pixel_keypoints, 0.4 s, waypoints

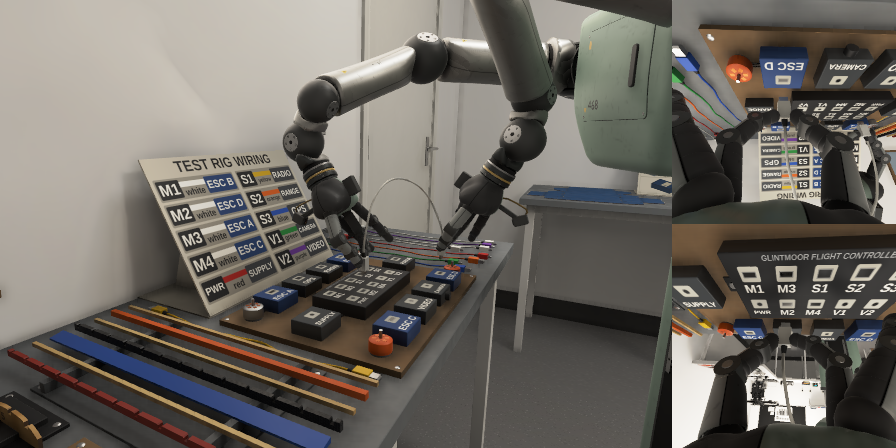R 42 57 767, 43 89 -13, 48 -10 87, 10, tips 0 -15 145, 23 102 129, 0 14 144, -23 103 129. L 218 35 857, -48 79 39, -51 11 -85, 10, tips 0 16 146, 23 -103 129, 0 -12 144, -23 -103 129. Base. Camera 317, 0 -98 -21

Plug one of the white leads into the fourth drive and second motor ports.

R493471503520562510524559498t500514494i500501500m500482491r500501500 L645463502607538507610535497t500486495i500500500m500518491r500500500 B500500500
